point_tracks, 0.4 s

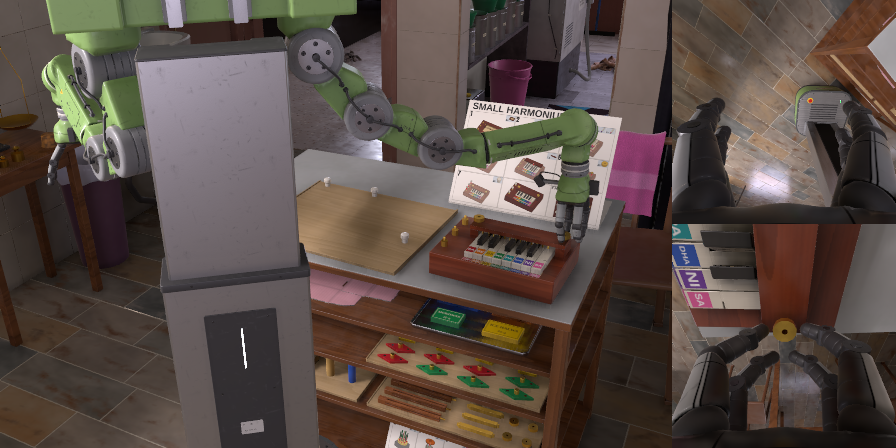R 545 22 1726, 9 90 42, 48 -41 77, 34, tips 18 -24 146, 18 26 147, -18 13 146, -18 -14 146. L -624 -121 1848, 3 89 45, 99 -10 13, 126, tips 18 74 147, 18 -74 147, -18 -74 147, -18 74 147. Base. Camera 1715, -4 -89 -45
0: (573.3, 184.2, 1.676)
1: (568.4, 237.3, 1.705)
2: (574.0, 227.5, 1.747)
3: (0.018, -0.024, 0.146)
4: (0.018, 0.026, 0.147)
5: (-0.018, 0.013, 0.146)
6: (-0.018, -0.014, 0.146)
10: (73.1, 127.7, 1.793)
11: (112.7, 171.0, 1.857)
12: (51.7, 176.6, 1.838)
13: (0.018, 0.074, 0.147)
14: (0.018, -0.074, 0.147)
15: (-0.018, -0.074, 0.147)
16: (-0.018, 0.074, 0.147)
base: (0.000, 0.000, 0.000)

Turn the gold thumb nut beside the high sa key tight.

0: (572.6, 182.6, 1.682)
1: (577.4, 233.6, 1.718)
2: (562.4, 224.5, 1.761)
3: (0.019, -0.023, 0.146)
4: (0.018, 0.024, 0.147)
5: (-0.018, 0.023, 0.146)
6: (-0.018, -0.024, 0.146)
10: (73.0, 127.7, 1.793)
11: (112.6, 171.1, 1.857)
12: (51.6, 176.6, 1.838)
